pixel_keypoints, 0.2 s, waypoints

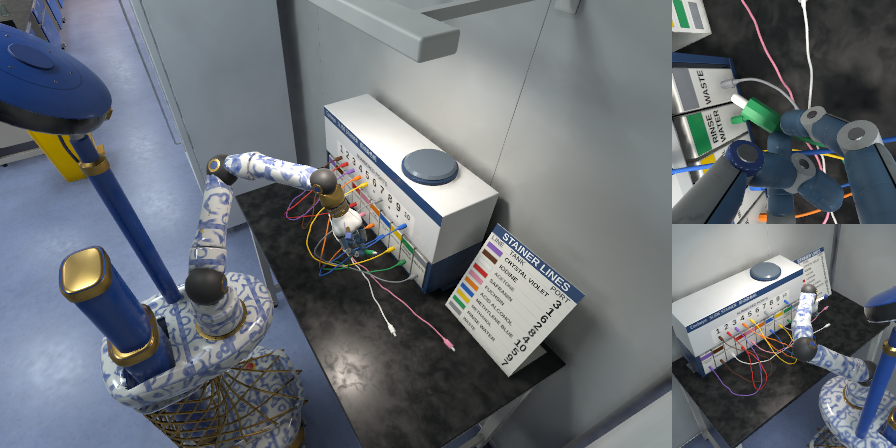R 79 80 1120, 45 76 46, -81 14 56, 15, tips 0 29 102, 8 1 144, -9 1 144. Base. Camera 1892, -3 -71 -70

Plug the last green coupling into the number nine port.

R509484501530526511524528502t500500499i486499493m513499493
